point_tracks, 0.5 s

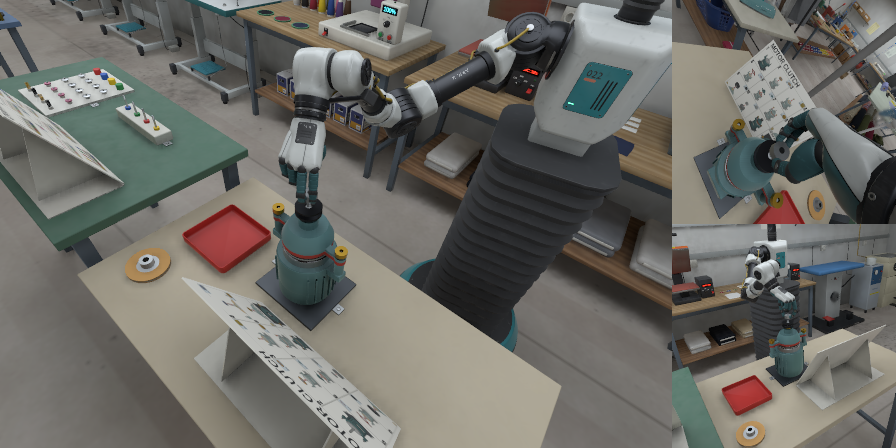R -51 -64 679, -8 70 71, -14 70 -70, 23, tips 14 27 124, 24 65 125, 6 65 125, -10 43 56, -22 42 51. Base. Camera 770, 8 -70 -71
0: (311.1, 137.6, 0.594)
1: (311.2, 184.0, 0.694)
2: (307.0, 197.7, 0.664)
3: (0.014, 0.027, 0.124)
4: (0.024, 0.065, 0.125)
5: (0.006, 0.065, 0.125)
6: (-0.010, 0.043, 0.056)
7: (-0.022, 0.042, 0.051)
base: (0.000, 0.000, 0.000)

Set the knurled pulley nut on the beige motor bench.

0: (339.3, 138.0, 0.610)
1: (334.9, 185.4, 0.706)
2: (332.6, 194.1, 0.686)
3: (0.017, 0.049, 0.117)
4: (0.022, 0.054, 0.122)
5: (0.005, 0.056, 0.121)
6: (-0.010, 0.044, 0.056)
7: (-0.021, 0.041, 0.052)
